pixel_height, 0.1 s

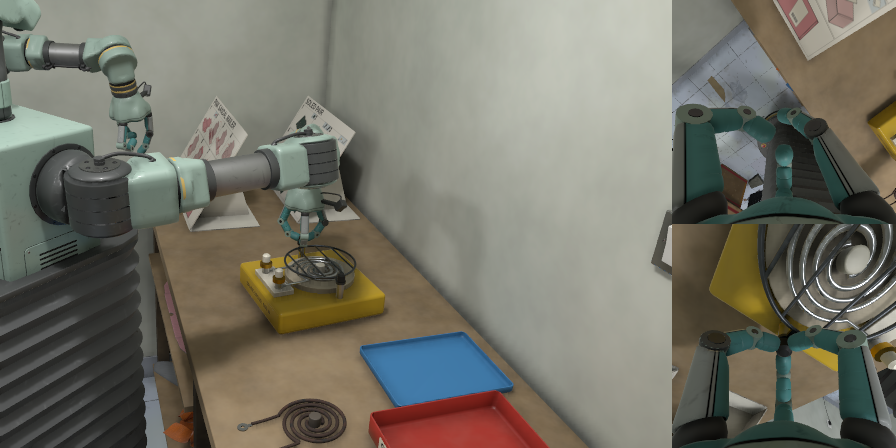R -26 662 1398, 0 100 1, -82 1 -57, 12, tips 0 -14 130, 12 6 130, -13 7 130. L -437 517 1553, 13 97 22, 95 -18 23, 10, tips 0 -1 147, 16 -9 108, -17 -9 108. Base. Camera 756, 3 40 92, 100 -8 0

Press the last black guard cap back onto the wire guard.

R302241096499500500488t500517489i478488481m522488480 L140148238500500500500t500500500i500500500m500500500 B500500500
